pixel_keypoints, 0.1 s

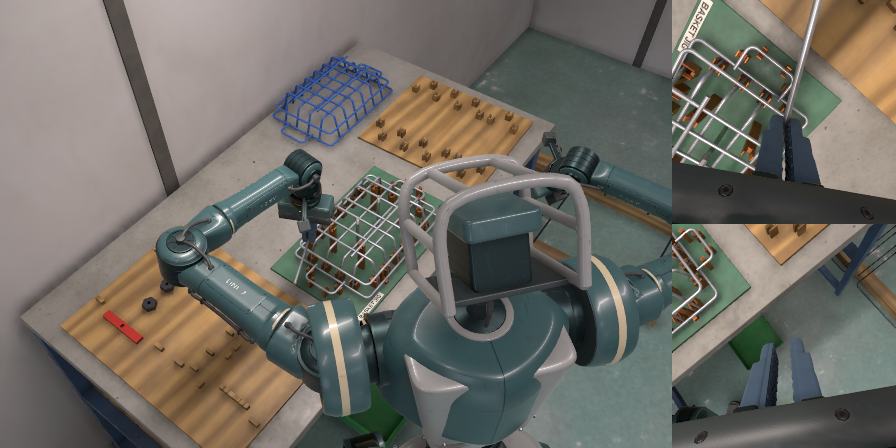R 432 -68 1485, -19 21 96, 90 -34 26, 14. L -59 26 1456, 3 65 76, -98 -15 16, 5. Base. Camera 1290, -3 -64 -77

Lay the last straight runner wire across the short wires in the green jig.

R717431500684457500696450500 L484439519482493518490495518 B500500500
